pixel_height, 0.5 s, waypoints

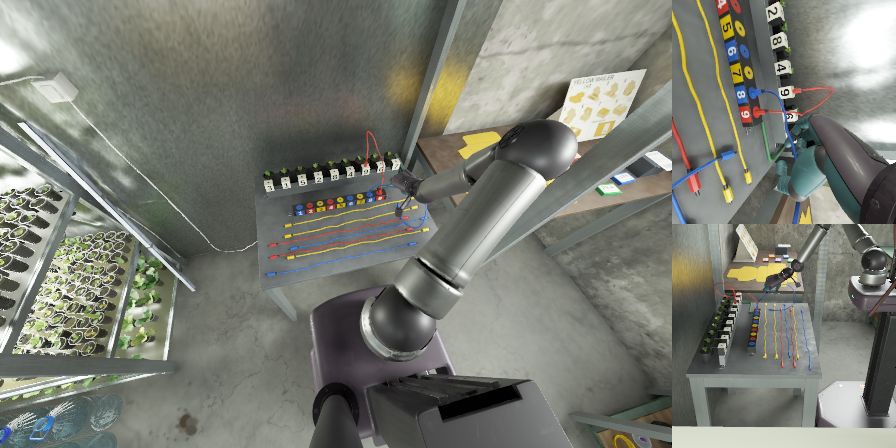R 276 731 624, 40 82 40, -67 -3 74, 12, tips 17 28 107, 17 66 108, 6 43 74, -10 40 66, -21 39 59. Base. Head -12 58. Camera 854, 0 85 53, 100 0 0

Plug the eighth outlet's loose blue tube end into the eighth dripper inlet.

R404195083495498499501t500500499i500500499m500501500r500500500l500500499 B500500500
